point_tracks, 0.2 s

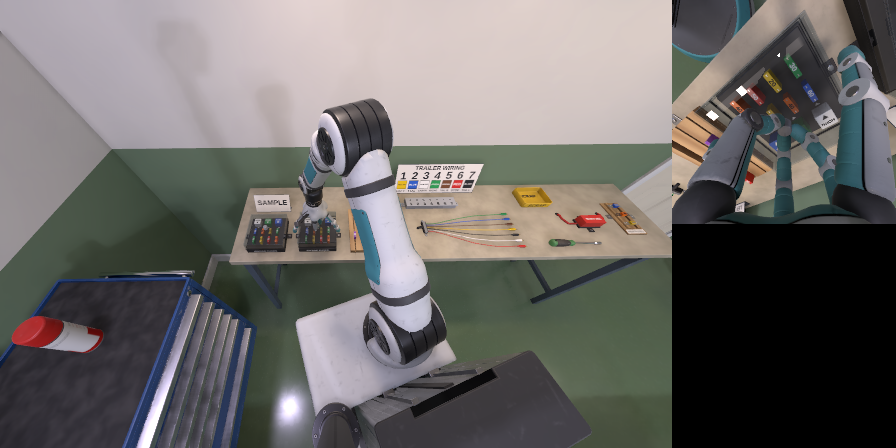R -81 2 957, 1 56 83, 0 -83 56, 11, tips 0 -11 146, 91 -30 145, 9 12 146, -9 12 146, -89 -29 145. Base. Camera 1723, 0 -58 -81
0: (313.6, 205.7, 0.857)
1: (315.9, 226.4, 0.948)
2: (316.3, 220.4, 0.965)
3: (0.000, -0.011, 0.146)
4: (0.091, -0.030, 0.145)
5: (0.009, 0.012, 0.146)
6: (-0.009, 0.012, 0.146)
7: (-0.089, -0.029, 0.145)
base: (0.000, 0.000, 0.000)

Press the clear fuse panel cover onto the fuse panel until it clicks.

0: (313.7, 206.5, 0.862)
1: (315.9, 228.0, 0.949)
2: (316.3, 220.0, 0.973)
3: (0.000, 0.021, 0.118)
5: (-0.011, -0.013, 0.122)
6: (0.010, -0.015, 0.121)
7: (-0.089, -0.029, 0.146)
